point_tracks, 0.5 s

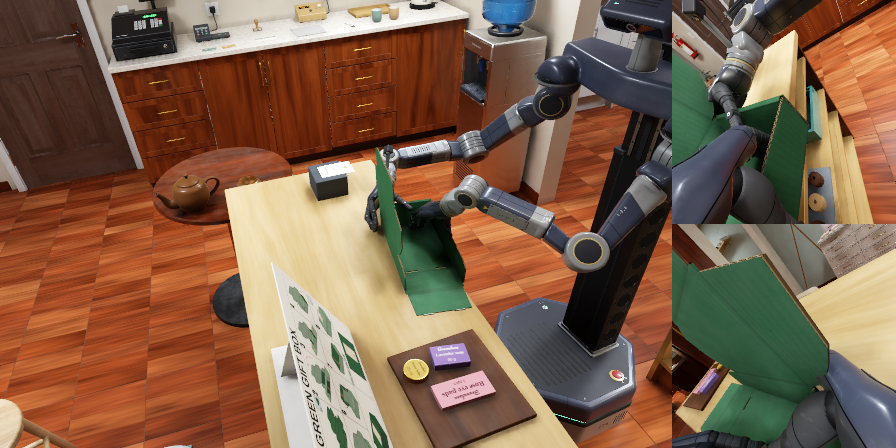R 167 -24 1437, 47 70 -54, -88 40 -25, 96, tips 18 -12 123, 21 106 124, 4 107 125, -12 107 122, -28 105 102. L 290 24 1444, 5 79 61, 66 44 -61, 96, tips 15 12 123, 21 -98 127, 4 -106 124, -13 -107 122, -28 -104 102. Base. Camera 914, -7 -80 -60
0: (370.7, 188.1, 1.503)
1: (407.7, 207.2, 1.452)
2: (374.3, 222.7, 1.423)
3: (0.018, -0.012, 0.123)
4: (0.021, 0.106, 0.124)
5: (0.004, 0.107, 0.125)
6: (-0.012, 0.107, 0.122)
7: (-0.028, 0.105, 0.102)
10: (435.6, 198.1, 1.370)
11: (448.0, 240.1, 1.408)
12: (417.4, 222.6, 1.479)
13: (0.015, 0.012, 0.123)
14: (0.021, -0.098, 0.127)
15: (0.004, -0.106, 0.124)
16: (-0.013, -0.107, 0.122)
17: (-0.028, -0.104, 0.102)
base: (0.000, 0.000, 0.000)

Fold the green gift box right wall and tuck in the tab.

0: (371.0, 188.9, 1.503)
1: (408.0, 208.2, 1.453)
2: (374.5, 223.5, 1.423)
3: (0.010, -0.014, 0.121)
4: (0.021, 0.105, 0.124)
5: (0.004, 0.106, 0.125)
6: (-0.012, 0.107, 0.121)
10: (435.1, 201.9, 1.375)
11: (448.1, 243.4, 1.413)
12: (417.6, 226.5, 1.484)
13: (0.015, 0.011, 0.123)
14: (0.021, -0.102, 0.125)
15: (0.004, -0.106, 0.126)
